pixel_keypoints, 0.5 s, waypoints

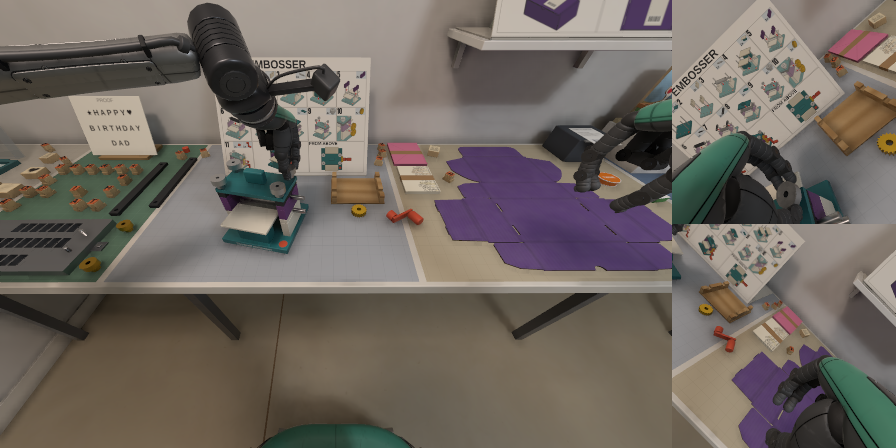R 338 -41 280, 0 69 72, -20 -71 68, 24, tips 15 27 125, 23 66 126, 6 67 126, -10 41 66, -21 39 59. L -92 -111 440, -1 69 72, -8 72 -69, 19, tips 15 -27 124, 24 -61 125, 6 -62 125, -10 -43 56, -22 -42 51. Base. Head 0 32. Camera 387, 0 -69 -72

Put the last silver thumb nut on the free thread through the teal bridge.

R874284501790467495750432505t500500500i500500500r500500500l500500499 L442316504449421508455408498t500501500i500500500m500499500r500500500l500500500 B500500500 E501500
